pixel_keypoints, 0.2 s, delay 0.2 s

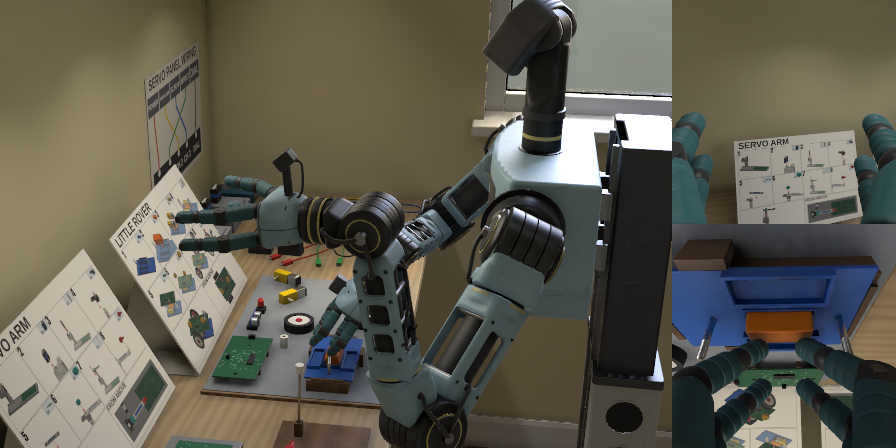R -19 210 1899, -54 75 39, -16 36 -92, 19, tips 17 -19 131, 19 16 129, -19 18 131, -19 -18 131. L -160 -15 1367, -93 -7 37, 37 -38 85, 112, tips 19 66 131, 19 -66 131, -19 -66 131, -19 66 131. Base. Camera 980, 0 -93 -37

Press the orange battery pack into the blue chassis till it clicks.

R525599501492662503487679500t503498501i500504503m500500500r500499500 L458491501397455501350510501 B500500500
